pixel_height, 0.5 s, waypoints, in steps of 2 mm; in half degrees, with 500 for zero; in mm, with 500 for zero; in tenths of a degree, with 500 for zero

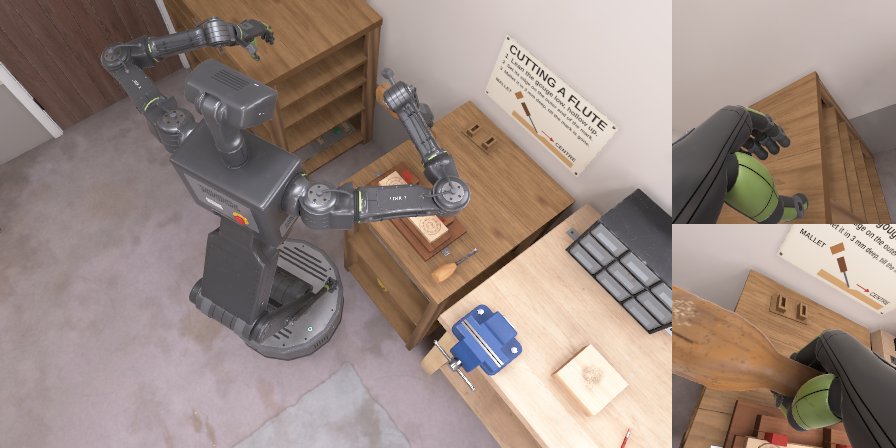R 198 1221 877, -17 99 0, 92 16 36, 0, tips 14 46 120, 21 51 124, 3 45 121, -12 46 118, -27 55 108. L -260 1181 1165, 13 98 17, -57 21 -80, 54, tips 15 -12 124, 21 -81 126, 4 -81 125, -13 -81 122, -28 -84 109. Base. Camera 2278, -2 91 42, 100 2 0

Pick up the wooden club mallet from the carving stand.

R390113539494448511500t506531482i497469481m502494496l500500500 L263048549500500500501t500500501i500499500m500499500r500500500l500500500 B500500500
